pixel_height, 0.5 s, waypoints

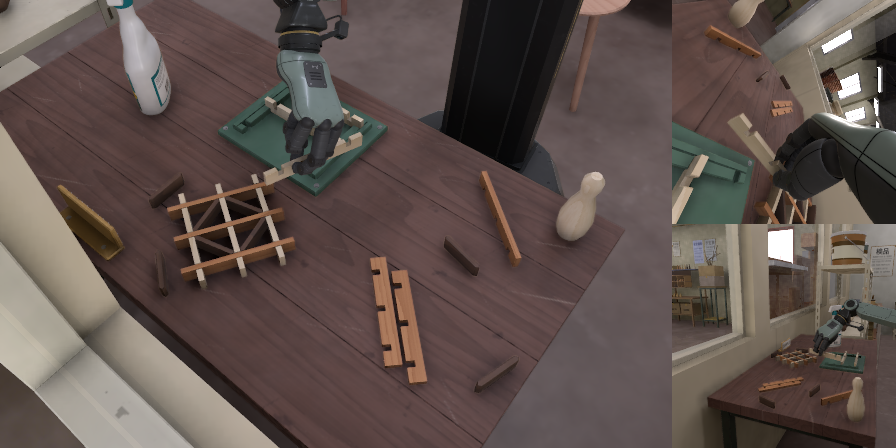R -70 697 645, -35 90 -26, 49 -6 -87, 3, tips 20 46 148, 31 67 150, 9 68 149, -13 50 70. Base. Camera 777, -2 80 59, 100 2 0

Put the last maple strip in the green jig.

R289143084501542500497t504530487i497485494m498486493r499502497 B500500500
